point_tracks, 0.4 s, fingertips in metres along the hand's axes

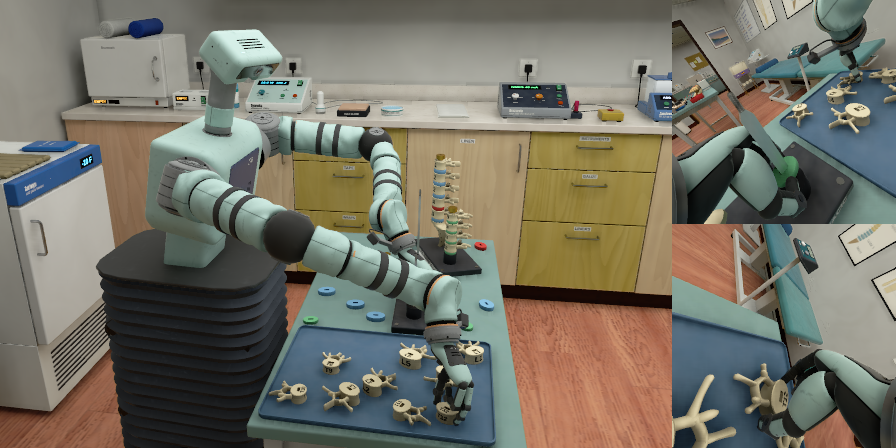R 195 325 1092, -23 94 25, 42 33 -85, 30, tips 13 10 104, 13 68 105, 5 36 62. L 175 170 1394, -15 99 4, -89 -15 42, 14, tips 15 -21 90, 15 -57 91, 5 -38 53. Base. Camera 724, -1 -93 -36
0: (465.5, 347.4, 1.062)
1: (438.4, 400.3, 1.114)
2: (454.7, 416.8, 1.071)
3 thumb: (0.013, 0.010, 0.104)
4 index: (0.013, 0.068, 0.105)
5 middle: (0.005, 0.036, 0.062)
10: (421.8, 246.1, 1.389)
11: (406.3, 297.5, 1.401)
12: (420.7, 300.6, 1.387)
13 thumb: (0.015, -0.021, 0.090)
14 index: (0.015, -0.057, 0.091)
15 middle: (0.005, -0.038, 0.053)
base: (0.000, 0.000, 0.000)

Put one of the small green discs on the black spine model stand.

0: (465.6, 347.4, 1.062)
1: (438.4, 400.3, 1.113)
2: (454.6, 416.7, 1.072)
3 thumb: (0.013, 0.010, 0.105)
4 index: (0.013, 0.069, 0.106)
5 middle: (0.006, 0.036, 0.063)
10: (421.5, 253.2, 1.395)
11: (409.0, 304.9, 1.405)
12: (417.7, 306.8, 1.396)
13 thumb: (0.015, -0.029, 0.087)
14 index: (0.016, -0.048, 0.087)
